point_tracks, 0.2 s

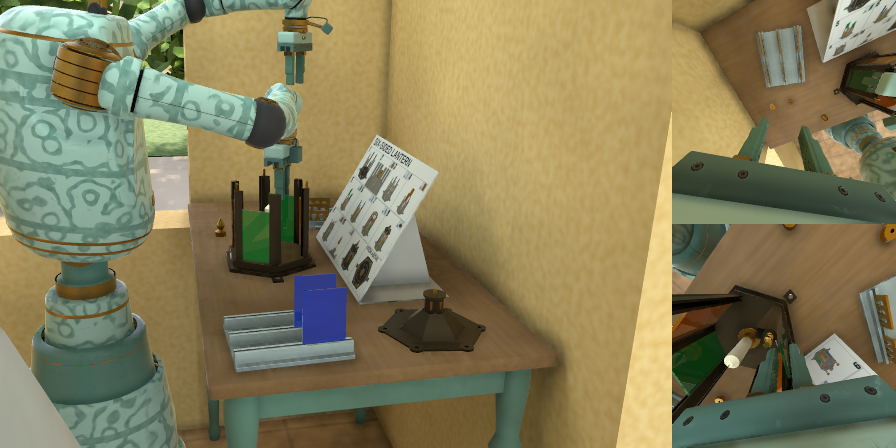R -126 -72 1632, -2 96 29, 29 -27 92, 17. L -108 -379 1825, -3 96 29, -40 25 -88, 43. Base. Camera 1336, 2 -96 -29
0: (281.1, 141.6, 1.597)
1: (278.2, 194.0, 1.615)
2: (284.0, 190.3, 1.649)
10: (294.4, 31.3, 1.791)
11: (288.4, 79.5, 1.798)
12: (299.3, 77.8, 1.853)
base: (0.000, 0.000, 0.000)

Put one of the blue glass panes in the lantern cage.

0: (281.0, 122.1, 1.581)
1: (278.2, 175.3, 1.600)
2: (283.9, 171.9, 1.634)
10: (294.4, 31.2, 1.791)
11: (288.3, 79.4, 1.798)
12: (299.2, 77.7, 1.853)
